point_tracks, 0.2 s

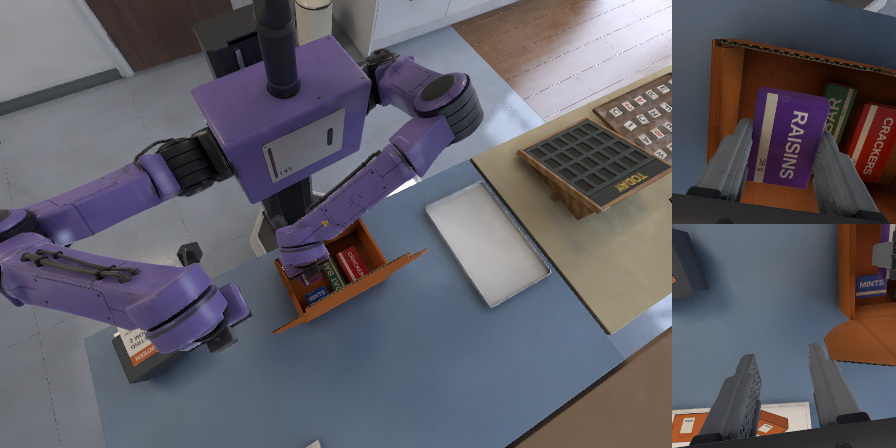R -180 167 516, -7 39 92, 85 -47 26, 40. L -70 108 740, -3 37 93, 88 -43 20, 49. Base. Camera 835, 4 -38 -93
0: (205.3, 314.0, 0.406)
1: (211.1, 332.0, 0.508)
2: (244.5, 312.4, 0.524)
10: (302.8, 254.3, 0.629)
11: (318.7, 261.3, 0.747)
12: (293.1, 274.4, 0.733)
base: (0.000, 0.000, 0.000)

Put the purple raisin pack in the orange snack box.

0: (205.9, 313.5, 0.406)
1: (211.5, 331.7, 0.508)
2: (245.0, 312.0, 0.524)
10: (304.0, 261.1, 0.677)
11: (316.9, 267.9, 0.794)
12: (295.9, 278.7, 0.782)
